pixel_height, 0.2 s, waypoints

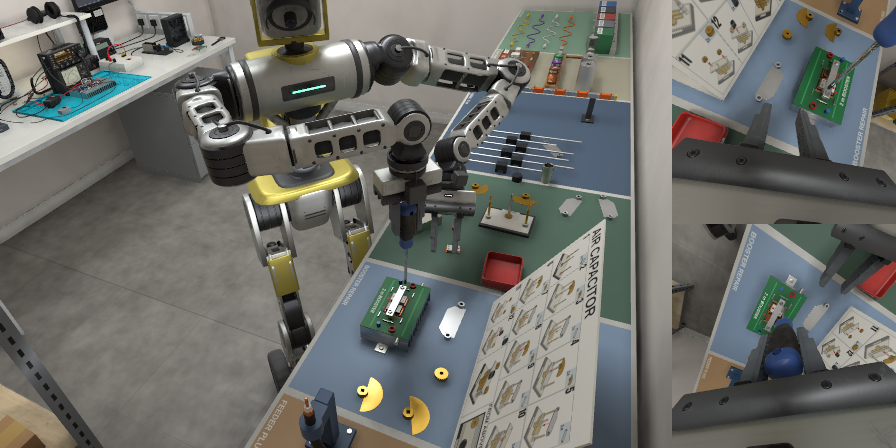R 92 548 706, 0 100 0, 96 0 29, 33. L 180 660 767, -16 71 -69, -97 0 23, 32. Base. Camera 772, -4 60 80, 100 7 0

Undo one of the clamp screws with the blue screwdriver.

R404223225500530500490 L443246112500500500500 B500500500
